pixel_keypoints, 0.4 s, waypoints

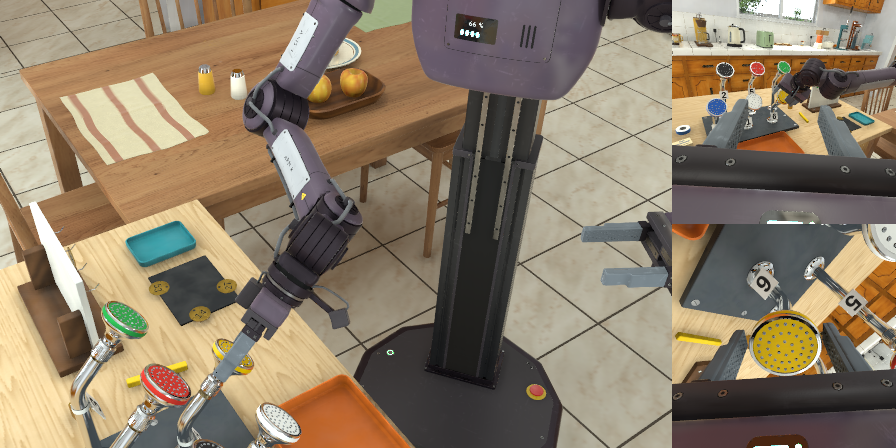R -148 191 1054, -60 79 13, -4 13 -99, 77. L 332 38 946, -100 3 -4, -5 -62 78, 71. Camera 972, 0 -79 -62

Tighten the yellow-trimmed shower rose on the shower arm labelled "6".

R444602499376670482412737519 L853540500751510500775581500
